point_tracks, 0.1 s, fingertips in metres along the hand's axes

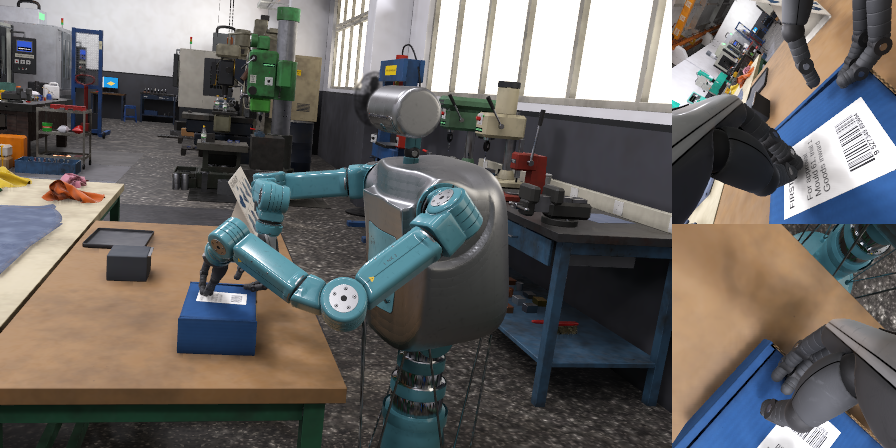R -226 140 1592, -74 67 4, 66 71 24, 18, tips 15 29 124, 21 65 125, 4 59 123. L -300 156 1513, -31 88 36, 29 45 -84, 0, tips 12 -44 122, 22 -48 125, 4 -51 126. Base. Camera 577, 9 -98 -20
0: (279.4, 247.4, 1.587)
1: (238.0, 274.3, 1.587)
2: (248.8, 285.1, 1.596)
3 thumb: (0.015, 0.029, 0.124)
4 index: (0.021, 0.065, 0.125)
5 middle: (0.004, 0.059, 0.123)
10: (219.7, 245.2, 1.470)
11: (207.8, 291.9, 1.505)
12: (206.7, 287.4, 1.522)
13 thumb: (0.012, -0.044, 0.122)
14 index: (0.022, -0.048, 0.125)
15 middle: (0.004, -0.051, 0.126)
base: (0.000, 0.000, 0.000)

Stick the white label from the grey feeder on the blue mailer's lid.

0: (278.8, 249.6, 1.587)
1: (236.6, 275.4, 1.587)
2: (248.7, 287.7, 1.598)
3 thumb: (0.015, 0.028, 0.124)
4 index: (0.021, 0.066, 0.125)
5 middle: (0.003, 0.070, 0.127)
10: (228.3, 245.6, 1.481)
11: (218.6, 294.0, 1.508)
12: (217.2, 290.1, 1.525)
13 thumb: (0.015, -0.046, 0.122)
14 index: (0.021, -0.047, 0.124)
15 middle: (0.004, -0.049, 0.124)
